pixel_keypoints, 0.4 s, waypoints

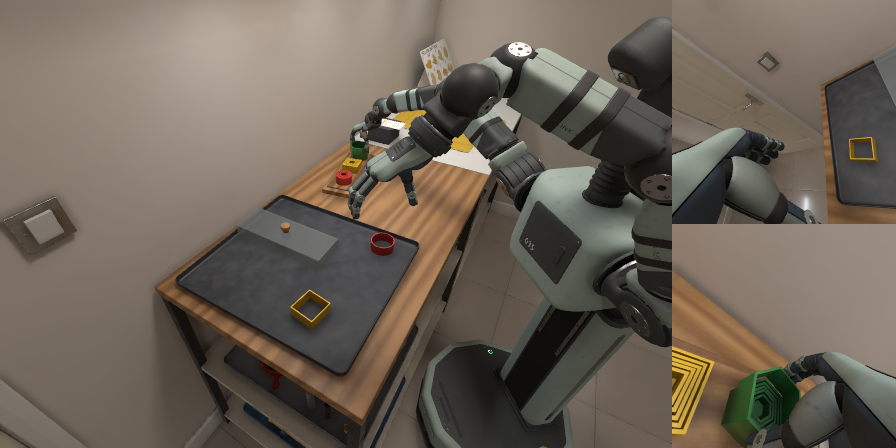R 96 -314 1367, 1 78 63, -64 -48 60, 65, tips 13 2 105, 20 79 105, 5 79 105, -9 36 47. L 78 -34 557, 1 78 63, 99 -10 11, 81, tips 13 10 103, 18 -89 104, 3 -89 105, -11 -90 102. Base. Camera 1547, 0 -78 -63

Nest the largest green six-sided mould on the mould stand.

R524343505529390508517381502t500512500i500495501m500494500r500500500 L554365500576464500517473500 B500500500
